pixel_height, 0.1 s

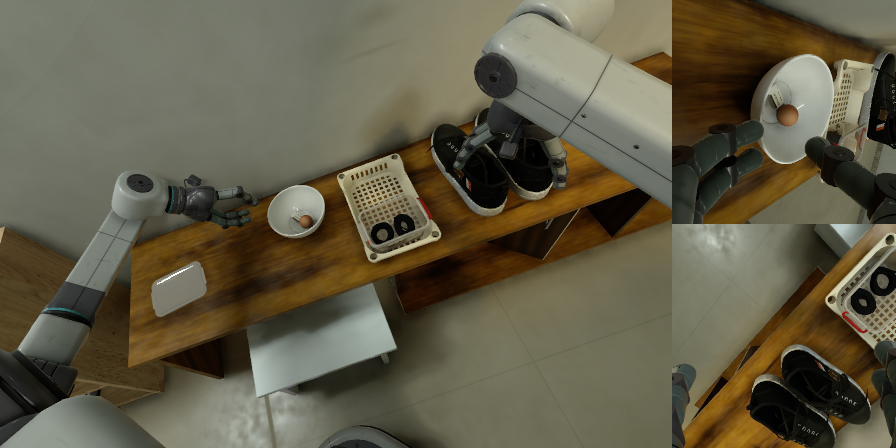R 182 485 362, 0 100 0, -88 0 48, 126, tips 0 -75 146, 12 74 147, -12 74 147. L -343 651 456, 66 72 23, 68 -70 24, 30, tips 0 24 145, 12 -23 146, -12 -23 146. Camera 782, -17 84 51, 98 20 0

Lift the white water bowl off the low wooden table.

R507167298500500500500 L250209125500500500501t500501501i500500501m500500501
